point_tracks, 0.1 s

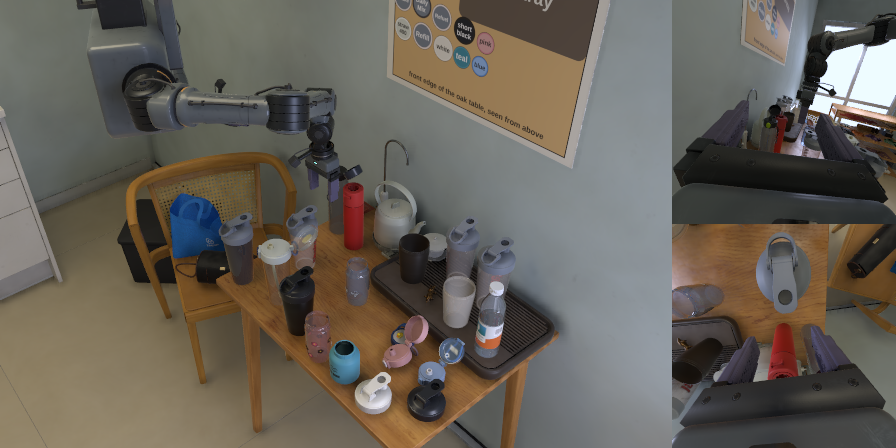R -36 -97 1997, 3 78 62, -67 -45 59, 73. L -251 -341 2147, 83 18 -54, -54 53 -65, 94. Base. Camera 1410, -2 -78 -62
0: (321.0, 154.4, 1.922)
1: (333.5, 196.3, 1.969)
2: (312.1, 182.8, 2.024)
10: (225.5, 109.9, 2.211)
11: (242.7, 121.2, 2.110)
12: (265.2, 105.6, 2.184)
base: (0.000, 0.000, 0.000)

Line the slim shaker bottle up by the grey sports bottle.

0: (318.0, 155.8, 1.919)
1: (329.4, 198.3, 1.964)
2: (309.8, 183.8, 2.022)
10: (225.6, 109.8, 2.211)
11: (242.8, 121.2, 2.110)
12: (265.3, 105.5, 2.184)
